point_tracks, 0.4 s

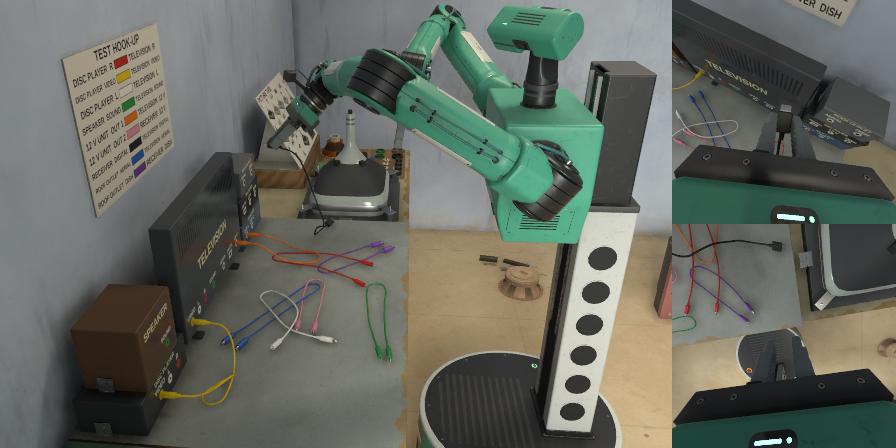R 172 -226 1665, -12 88 45, 12 -44 89, 22. L -150 -201 1479, -69 70 16, -22 -42 88, 19. Base. Camera 809, -2 -90 -44
0: (405.0, 98.6, 1.611)
1: (397.1, 143.5, 1.646)
2: (397.4, 138.7, 1.684)
10: (307.5, 105.3, 1.460)
11: (272.8, 138.7, 1.496)
12: (275.0, 143.5, 1.462)
base: (0.000, 0.000, 0.000)

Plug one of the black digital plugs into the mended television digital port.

0: (405.0, 98.5, 1.610)
1: (397.1, 143.4, 1.646)
2: (397.5, 138.6, 1.683)
10: (292.9, 149.2, 1.443)
11: (265.5, 186.4, 1.488)
12: (265.5, 189.5, 1.471)
